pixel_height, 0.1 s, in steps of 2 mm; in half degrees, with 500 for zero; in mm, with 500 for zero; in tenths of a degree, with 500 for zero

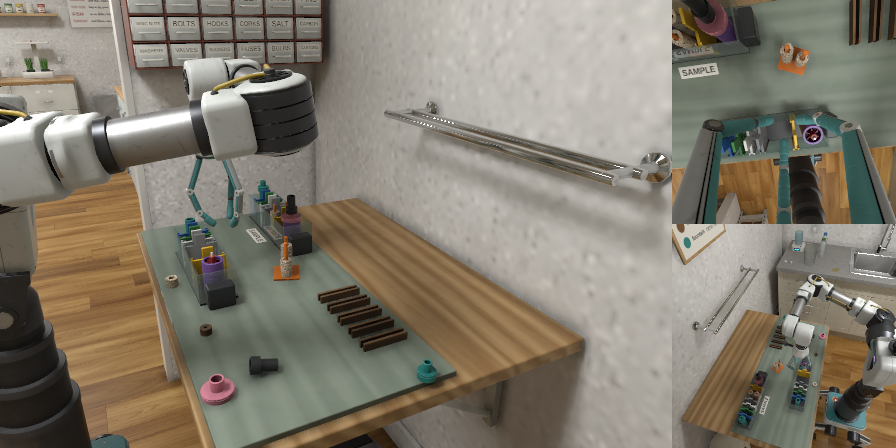R -237 397 1007, 5 100 3, -19 4 -98, 38, tips 0 -25 199, 22 13 200, -22 12 199. Base. Camera 1332, 0 38 93, 100 0 0

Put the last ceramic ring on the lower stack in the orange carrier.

R191219470500492498500t500500500i500500500m500500500 B500500500
